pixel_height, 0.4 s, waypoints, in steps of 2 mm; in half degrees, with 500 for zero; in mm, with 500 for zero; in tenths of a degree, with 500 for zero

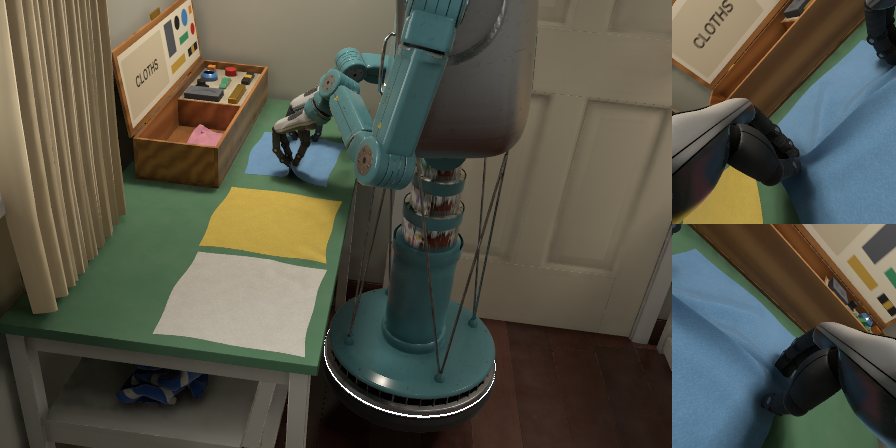R -29 758 1686, -1 100 0, -99 -1 16, 36, tips 15 16 124, 21 67 125, 4 66 125. L -57 737 1498, -2 100 0, 98 2 -17, 0, tips 15 -30 124, 22 -43 123, 5 -44 124. Base. Camera 1493, 4 52 86, 100 -7 0

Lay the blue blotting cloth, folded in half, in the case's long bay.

R302135366500500500492t500501500i500494500m500492500 L288159378500500500500t501490497i499505498m500502499 B500500500
